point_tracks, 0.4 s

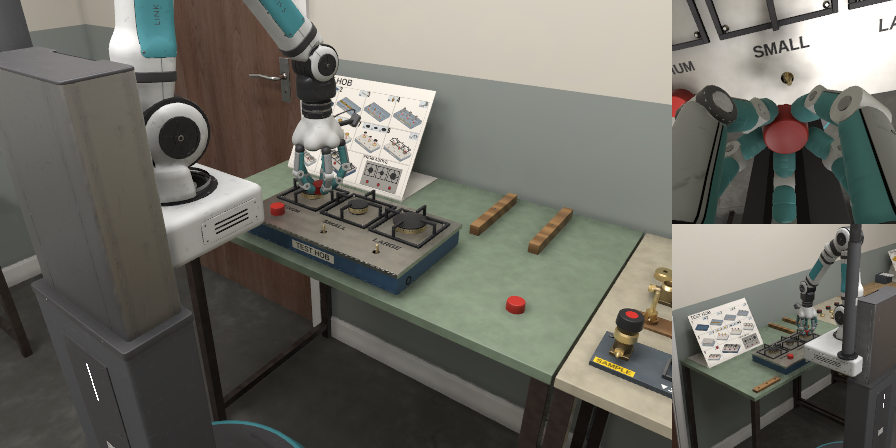R -33 -84 1139, 2 88 47, -27 46 -85, 28, tips 0 -21 146, 22 -7 146, 14 19 146, -13 18 146, -20 -6 146. Base. Camera 632, -3 -88 -47
0: (316.9, 127.9, 1.082)
1: (322.5, 178.3, 1.159)
2: (315.8, 187.6, 1.118)
3: (0.000, -0.021, 0.146)
4: (0.022, -0.007, 0.146)
5: (0.014, 0.019, 0.146)
6: (-0.013, 0.018, 0.146)
7: (-0.020, -0.006, 0.146)
base: (0.000, 0.000, 0.000)

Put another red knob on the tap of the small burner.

0: (318.2, 140.9, 1.093)
1: (323.0, 191.5, 1.163)
2: (318.5, 198.1, 1.135)
3: (0.000, -0.007, 0.138)
4: (0.002, 0.001, 0.135)
5: (-0.001, 0.000, 0.133)
6: (0.001, 0.002, 0.134)
7: (0.001, 0.000, 0.133)
